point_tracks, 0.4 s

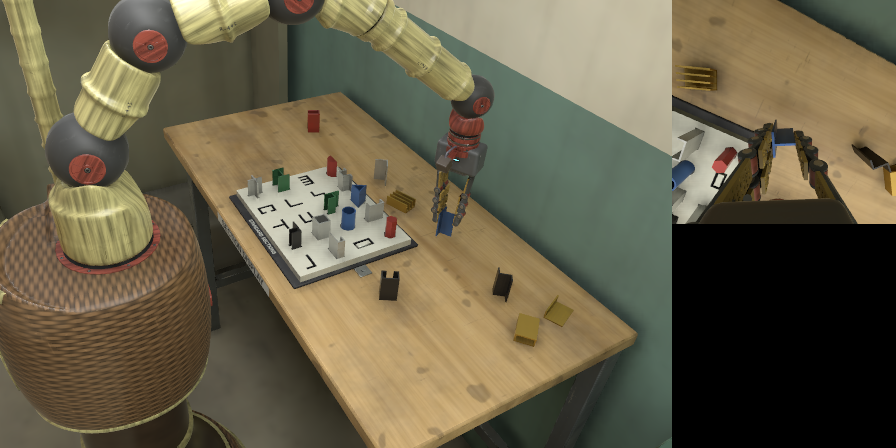R 247 -23 1319, -5 79 61, 84 36 -40, 29. Base. Camera 876, 4 -79 -61
0: (457.2, 165.8, 1.246)
1: (437.7, 208.6, 1.329)
2: (458.2, 216.5, 1.310)
base: (0.000, 0.000, 0.000)

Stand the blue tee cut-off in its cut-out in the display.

0: (457.8, 163.9, 1.245)
1: (444.1, 209.2, 1.322)
2: (452.5, 212.4, 1.314)
